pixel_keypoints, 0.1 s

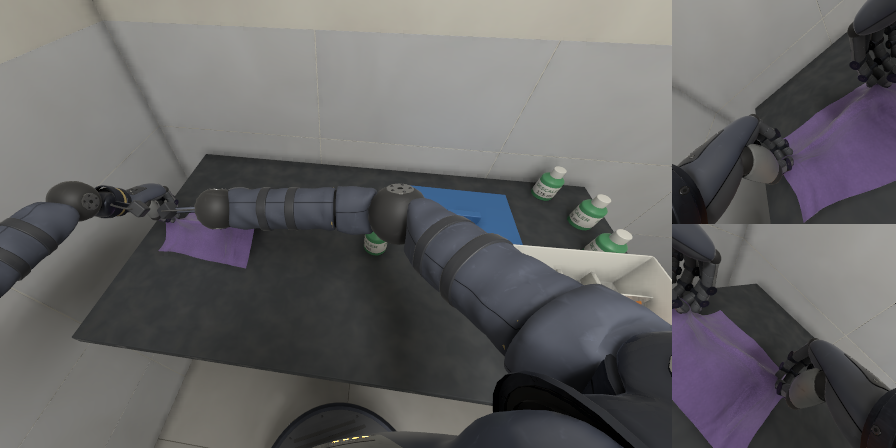R -240 -10 701, -5 53 84, -7 -84 53, 0, tips 16 42 122, 21 56 124, 4 57 125, -13 53 122, -27 55 109. L -423 -19 710, 6 54 84, -20 83 -52, 0, tips 16 -41 123, 21 -55 125, 4 -55 124, -12 -51 122, -27 -53 109. Base. Head -15 50. Camera 605, 0 -64 -77

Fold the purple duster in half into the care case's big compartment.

R390434467404486472404477473t500505498i500497499m500498499r500500500l500500500 L301429464330484467336471473t501492497i500507498m500501500r500499500l500499500 B500500500
